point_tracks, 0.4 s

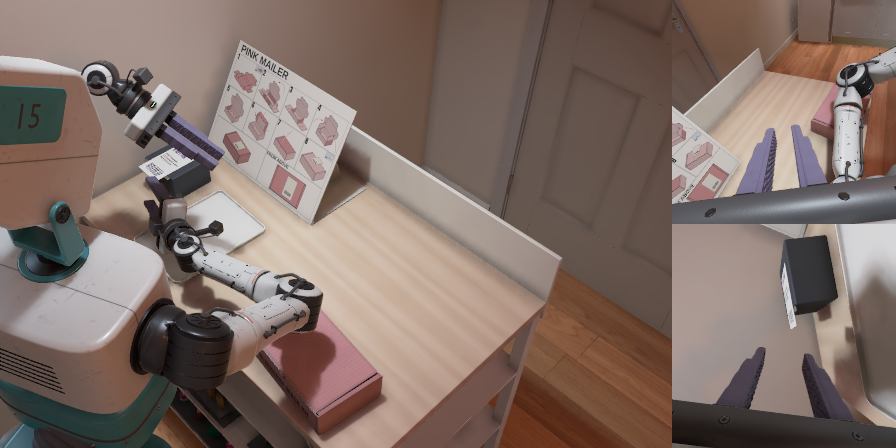R -427 -72 1706, -49 -52 70, -19 85 50, 52. L -241 -130 1455, 79 56 25, -27 68 -68, 22. Base. Camera 1274, 0 -70 -71
0: (167.3, 218.5, 1.622)
1: (151.2, 178.2, 1.689)
2: (149.2, 205.0, 1.724)
10: (161.4, 120.8, 1.425)
11: (208.7, 164.0, 1.440)
12: (217.0, 150.7, 1.469)
base: (0.000, 0.000, 0.000)

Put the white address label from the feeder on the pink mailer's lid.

0: (161.6, 211.7, 1.674)
1: (153.1, 172.8, 1.748)
2: (146.9, 198.9, 1.779)
10: (161.2, 120.7, 1.425)
11: (208.6, 163.8, 1.440)
12: (216.8, 150.5, 1.469)
